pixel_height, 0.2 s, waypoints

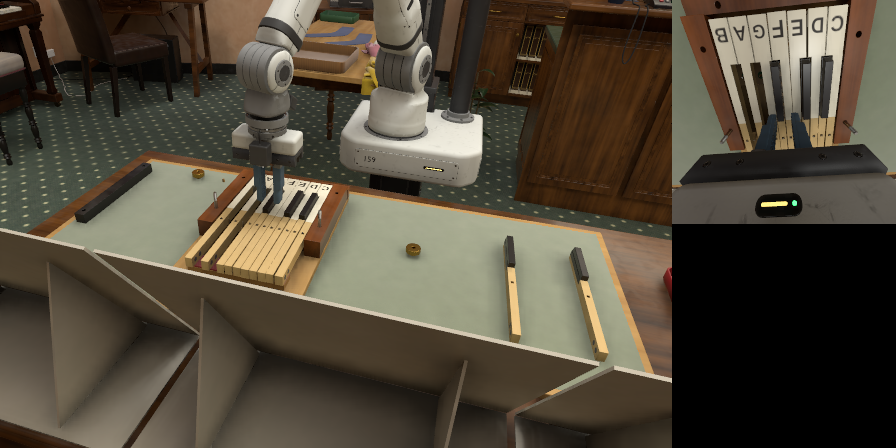R -100 436 748, 0 100 -1, 97 0 -24, 20. Base. Camera 529, 2 55 83, 100 -4 0

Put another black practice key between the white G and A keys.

R294192104500500500504
